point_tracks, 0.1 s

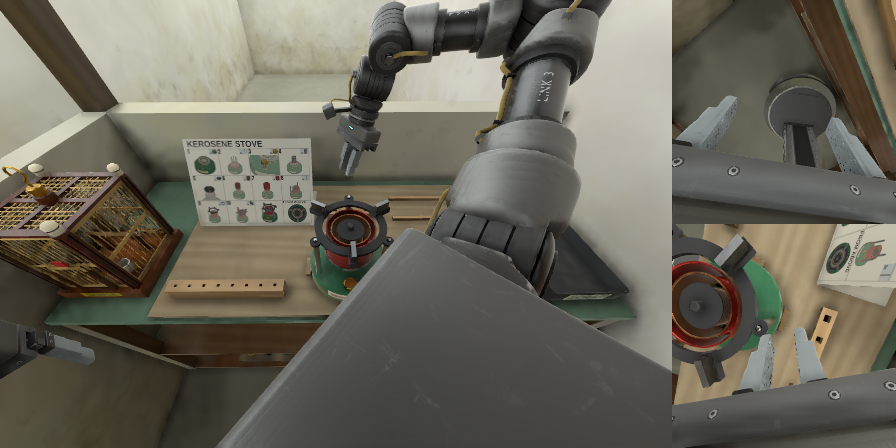R 29 -150 602, -24 74 62, -51 -64 57, 23. L -418 227 314, 0 66 75, 72 -53 46, 97. Base. Head -49 49. Camera 646, 0 -66 -75
0: (359.8, 121.3, 0.527)
1: (350.3, 171.2, 0.590)
2: (341.6, 163.1, 0.614)
10: (-85.3, 371.9, 0.223)
11: (87.1, 352.3, 0.340)
12: (-24.3, 424.4, 0.287)
base: (0.000, 0.000, 0.000)
head: (-0.856, 0.854)

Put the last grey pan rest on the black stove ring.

0: (335.1, 114.1, 0.551)
1: (332.8, 162.3, 0.621)
2: (325.3, 154.8, 0.646)
10: (-85.9, 372.1, 0.223)
11: (86.7, 352.4, 0.340)
12: (-24.6, 424.5, 0.287)
head: (-0.854, 0.854)
